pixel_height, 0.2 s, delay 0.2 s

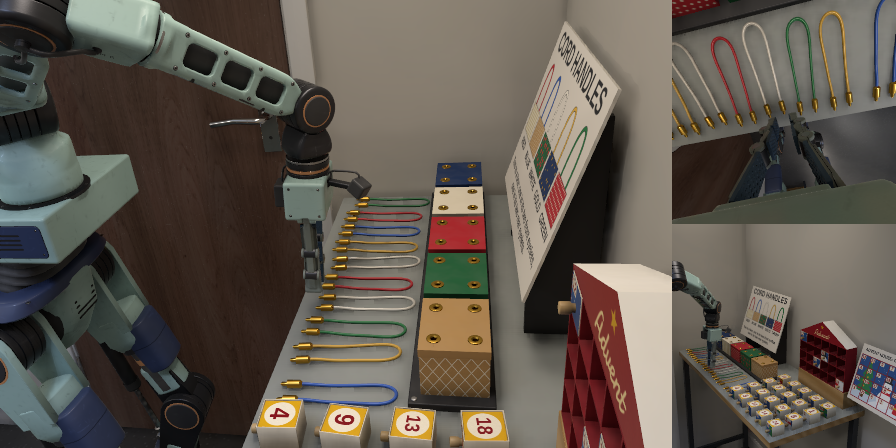R -89 515 837, -7 100 2, -13 1 -99, 21. Base. Camera 584, -5 45 89, 99 11 0

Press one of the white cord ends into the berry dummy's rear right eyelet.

R329290040499500501501 B500500500
